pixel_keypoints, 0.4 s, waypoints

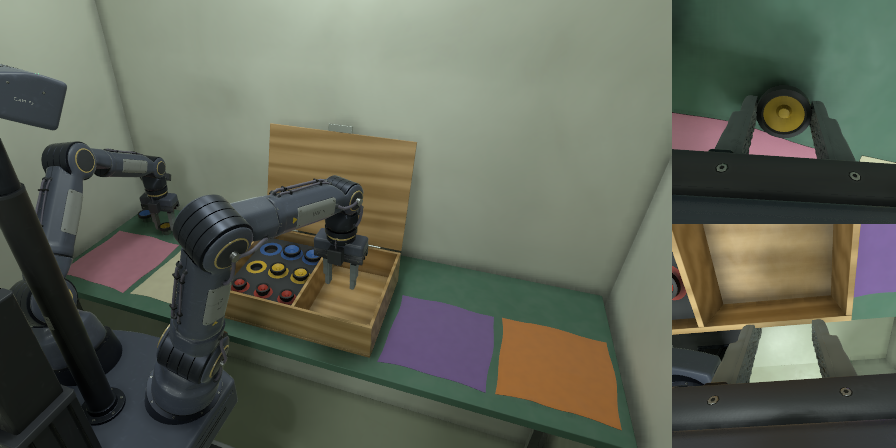R 11 129 1011, 0 84 54, 94 18 -28, 48. L -583 7 1504, 0 84 55, 99 9 -13, 45. Base. Camera 846, 0 -84 -54

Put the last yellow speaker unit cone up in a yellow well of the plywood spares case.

R504518500 L321434470337483472321481470 B500500500
